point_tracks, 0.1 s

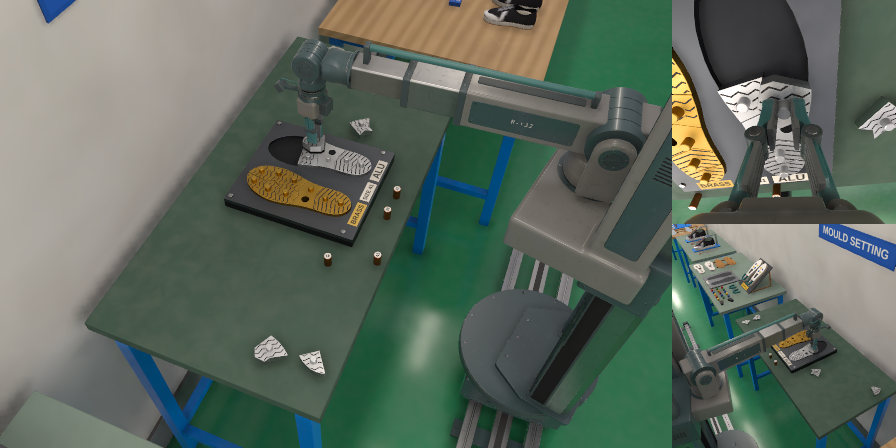R -54 -225 1542, 1 61 79, 48 -70 53, 13. Base. Camera 2009, -1 -61 -79
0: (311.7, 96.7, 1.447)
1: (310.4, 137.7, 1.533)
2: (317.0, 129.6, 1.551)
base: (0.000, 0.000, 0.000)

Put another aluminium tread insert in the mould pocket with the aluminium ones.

0: (312.0, 102.6, 1.462)
1: (312.0, 141.3, 1.551)
2: (315.9, 136.3, 1.562)
